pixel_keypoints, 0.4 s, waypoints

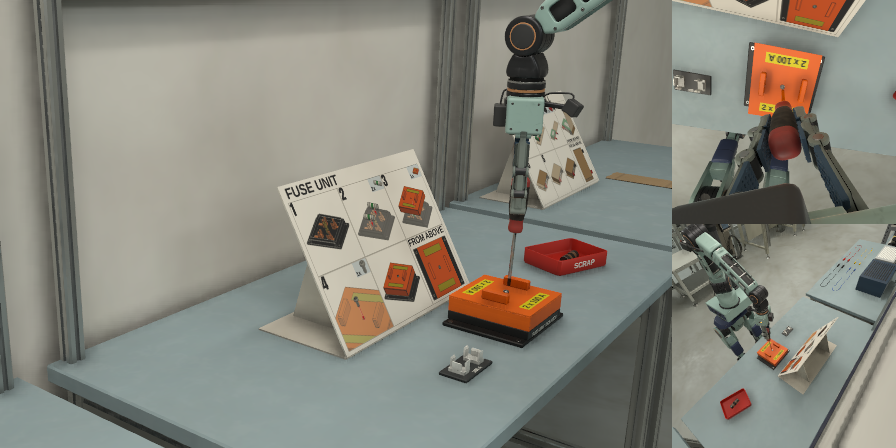R 318 -44 1497, -1 96 29, 19 -28 94, 28. Base. Camera 610, 2 -96 -29

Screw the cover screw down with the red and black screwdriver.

R684360501688464508670457496 B500500500
